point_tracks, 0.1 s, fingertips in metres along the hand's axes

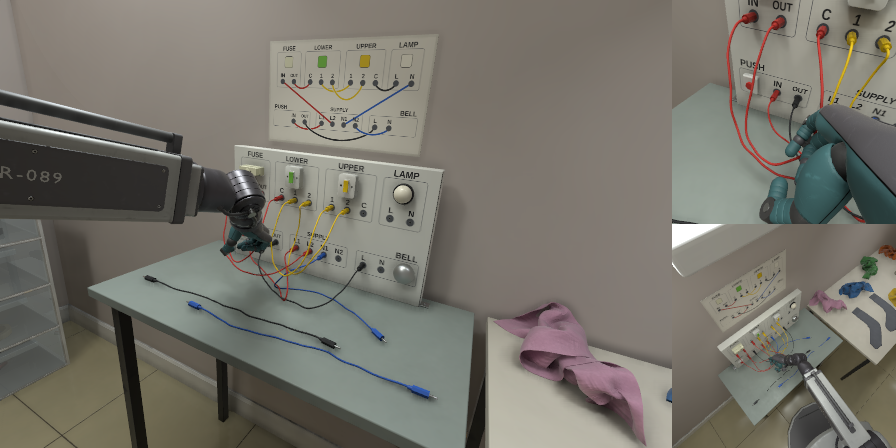R -240 65 740, -53 74 41, 43 -18 89, 11, tips 17 26 104, 18 68 105, 6 36 87, -8 31 78, -18 32 70. Base. Camera 1191, 8 -95 -29
0: (256.8, 212.3, 0.691)
1: (230.6, 251.7, 0.727)
2: (239.8, 248.4, 0.754)
3 thumb: (0.017, 0.026, 0.104)
4 index: (0.018, 0.068, 0.105)
5 middle: (0.006, 0.036, 0.087)
6 ring: (-0.008, 0.031, 0.078)
7 little: (-0.018, 0.032, 0.070)
base: (0.000, 0.000, 0.000)

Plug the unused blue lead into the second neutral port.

0: (252.4, 223.7, 0.680)
1: (224.7, 265.6, 0.704)
2: (232.6, 261.4, 0.733)
4 index: (0.018, 0.069, 0.105)
5 middle: (0.006, 0.035, 0.087)
7 little: (-0.018, 0.033, 0.071)
